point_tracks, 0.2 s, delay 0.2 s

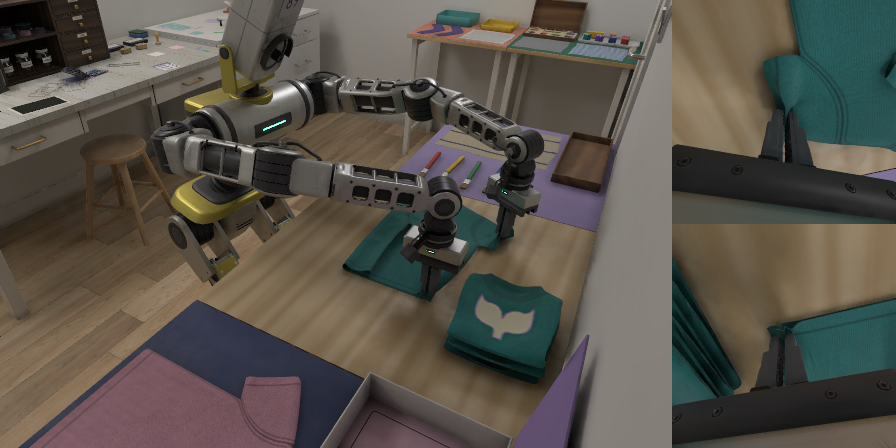R 184 127 968, -1 83 56, -86 -29 41, 5. L 382 14 1117, -1 83 56, -48 -50 72, 5. Base. Camera 660, 1 -83 -56
0: (435.1, 237.9, 0.901)
1: (433.6, 289.2, 0.962)
2: (421.9, 285.0, 0.973)
10: (513.5, 183.3, 1.050)
11: (498.2, 226.4, 1.126)
12: (506.0, 231.9, 1.108)
base: (0.000, 0.000, 0.000)

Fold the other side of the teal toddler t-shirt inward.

0: (432.0, 232.4, 0.898)
1: (432.4, 284.6, 0.959)
2: (420.4, 280.5, 0.969)
10: (508.4, 167.1, 1.037)
11: (494.1, 212.3, 1.112)
12: (502.9, 217.3, 1.094)
